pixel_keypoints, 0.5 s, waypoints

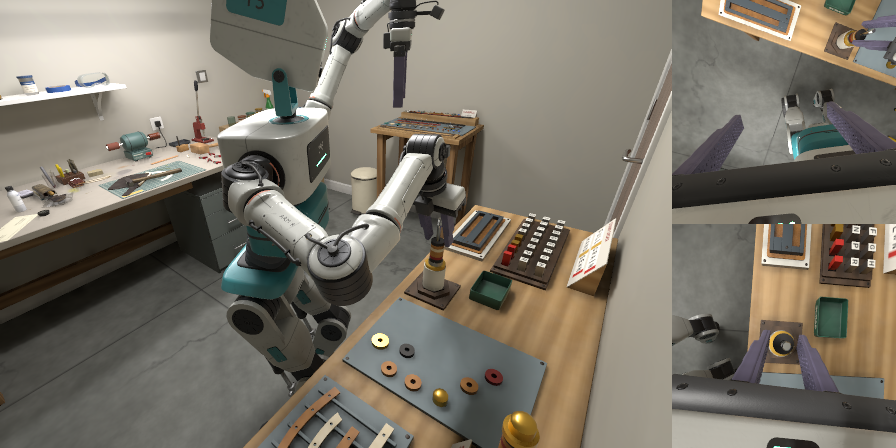R 250 32 827, 30 66 68, 73 30 -62, 42. L 174 -345 930, 5 87 49, -22 49 -85, 128. Base. Camera 604, -5 -87 -49

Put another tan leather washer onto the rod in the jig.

R579491436578537442600553434 L564238500 B500500500
